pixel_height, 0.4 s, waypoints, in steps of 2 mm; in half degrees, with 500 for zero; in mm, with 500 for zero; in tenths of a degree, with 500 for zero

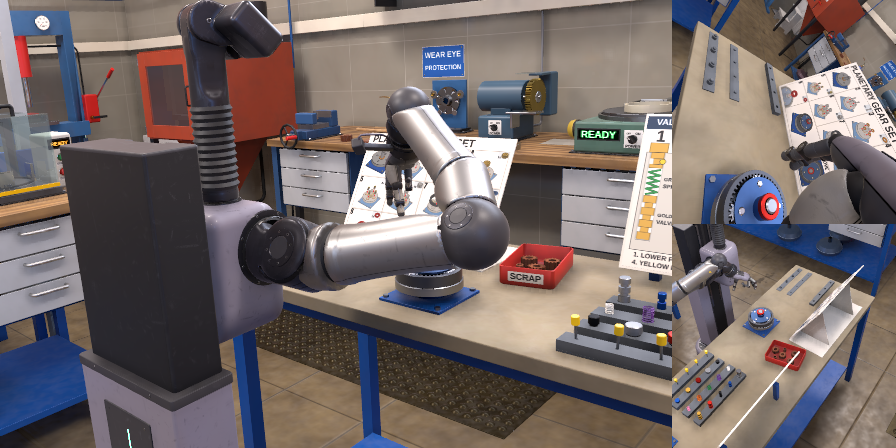R 93 266 1165, 0 100 0, -5 0 100, 81, tips 13 -11 103, 20 88 105, 5 89 106, -8 34 55. Base. Camera 1268, -2 24 97, 100 6 0

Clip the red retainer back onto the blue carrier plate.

done
